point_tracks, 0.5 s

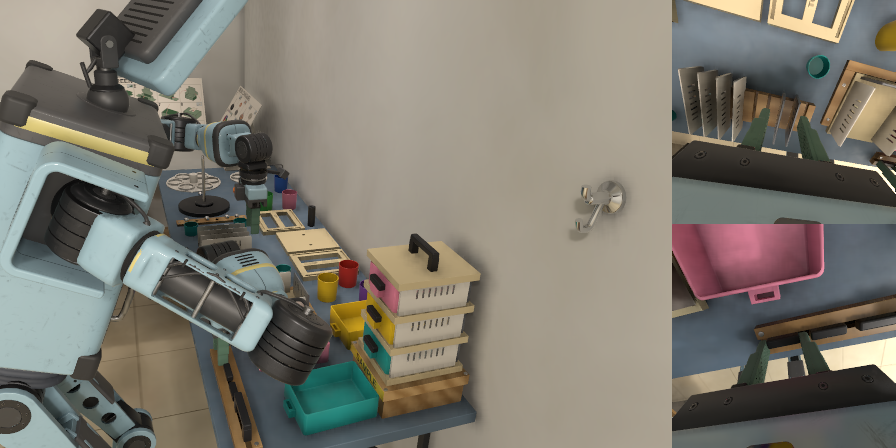R -235 259 1136, -7 91 40, 35 40 -85, 43. L -216 4 1447, -7 91 40, 35 40 -85, 40. Base. Camera 738, 6 -91 -40
0: (219.2, 299.8, 1.087)
1: (217.2, 341.3, 1.162)
2: (222.5, 359.7, 1.109)
10: (252.3, 180.8, 1.399)
11: (254.3, 229.1, 1.422)
12: (249.2, 219.9, 1.473)
base: (0.000, 0.000, 0.000)

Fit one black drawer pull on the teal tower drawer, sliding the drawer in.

0: (223.9, 288.6, 1.064)
1: (221.9, 333.1, 1.135)
2: (226.8, 348.5, 1.091)
